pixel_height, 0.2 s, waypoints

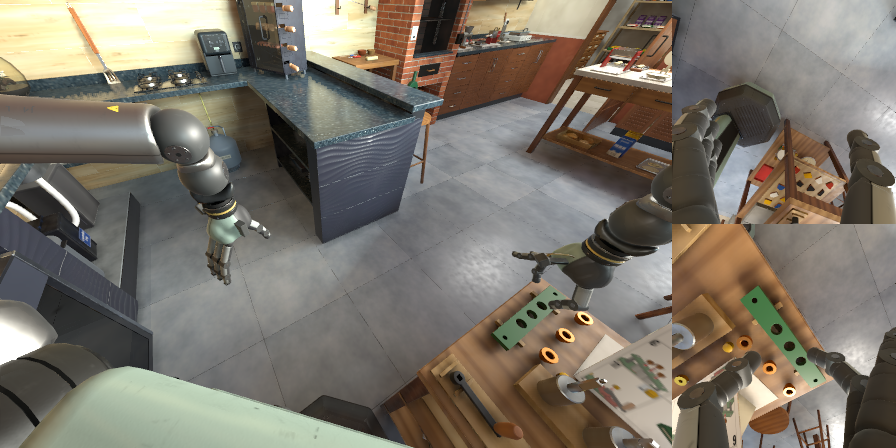R 496 489 255, 0 100 1, 1 -1 100, 46, tips 0 -33 145, 23 99 133, 0 31 146, -23 99 133. L -230 455 338, 1 100 0, 54 -1 84, 126, tips 0 76 145, 23 -74 147, 0 -74 147, -23 -74 147. Base. Camera 678, 0 72 69, 100 0 0

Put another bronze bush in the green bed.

R558298170500532500501t500500500i500504496m500500500r500504496 L244252222500500500500 B500500500
